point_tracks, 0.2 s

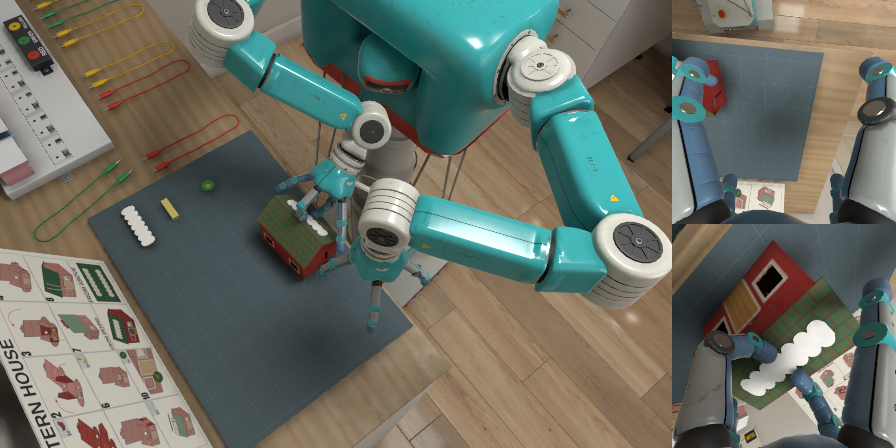R -53 -10 1042, -52 75 40, -50 11 -86, 22, tips 0 -17 111, 86 0 117, 0 19 111, -83 0 118. L 59 87 892, -4 47 88, 100 7 1, 126, tips 0 83 117, 82 0 117, 0 -83 117, -82 0 117. Base. Camera 1017, 4 -47 -88
0: (340.4, 167.0, 0.994)
1: (312.6, 216.5, 1.060)
2: (300.2, 218.9, 1.024)
3: (0.000, -0.017, 0.111)
4: (0.086, 0.000, 0.117)
5: (0.000, 0.019, 0.111)
6: (-0.083, 0.000, 0.118)
10: (380.2, 245.0, 0.786)
11: (417.2, 280.5, 0.893)
12: (326.2, 274.4, 0.891)
13: (0.000, 0.083, 0.117)
14: (0.082, 0.000, 0.117)
15: (0.000, -0.083, 0.117)
16: (-0.082, 0.000, 0.117)
base: (0.000, 0.000, 0.000)

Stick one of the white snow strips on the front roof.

0: (340.5, 167.1, 0.994)
1: (310.5, 216.9, 1.054)
2: (302.5, 218.4, 1.031)
3: (0.000, -0.015, 0.110)
5: (0.000, 0.013, 0.108)
10: (380.1, 245.1, 0.786)
11: (417.1, 280.7, 0.893)
12: (326.0, 274.5, 0.891)
13: (0.000, 0.082, 0.118)
14: (0.083, 0.000, 0.117)
16: (-0.083, 0.000, 0.117)
